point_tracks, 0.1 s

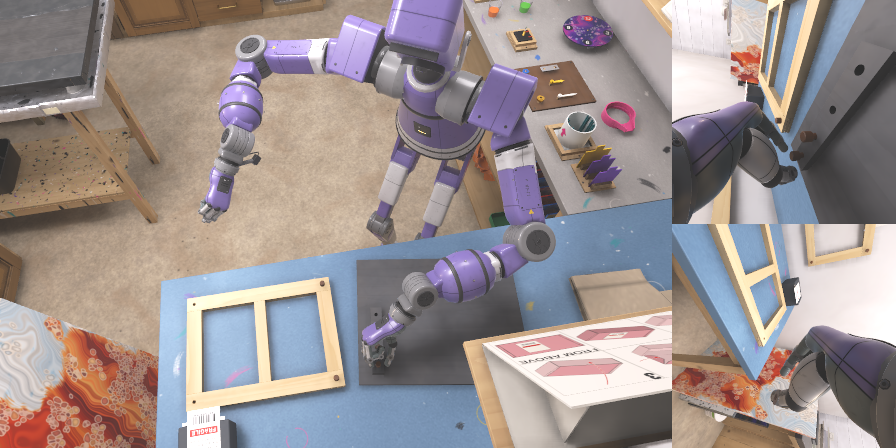R -355 -31 1262, -67 46 58, 16 85 -50, 13, tips 15 27 124, 15 66 126, 6 43 74, -10 41 65. L 108 345 1157, 8 95 31, 100 -9 -1, 13, tips 15 -27 124, 15 -66 126, 6 -43 74, -10 -40 66. Base. Camera 1230, -4 -50 -87
0: (228.1, 189.5, 1.192)
1: (204.5, 206.7, 1.270)
2: (204.7, 216.8, 1.254)
3: (0.015, 0.027, 0.124)
4: (0.015, 0.066, 0.126)
5: (0.006, 0.043, 0.074)
6: (-0.010, 0.041, 0.065)
10: (375.5, 318.5, 1.120)
11: (384.7, 360.4, 1.157)
12: (371.7, 361.5, 1.157)
13: (0.015, -0.027, 0.124)
14: (0.015, -0.066, 0.126)
15: (0.006, -0.043, 0.074)
16: (-0.010, -0.040, 0.066)
base: (0.000, 0.000, 0.000)

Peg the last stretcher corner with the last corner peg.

0: (228.0, 189.5, 1.192)
1: (204.4, 206.7, 1.270)
2: (204.7, 216.8, 1.254)
5: (0.006, 0.043, 0.073)
10: (375.0, 319.4, 1.128)
11: (384.2, 361.0, 1.165)
12: (371.2, 362.1, 1.165)
13: (0.015, -0.026, 0.124)
14: (0.015, -0.067, 0.125)
16: (-0.010, -0.040, 0.065)
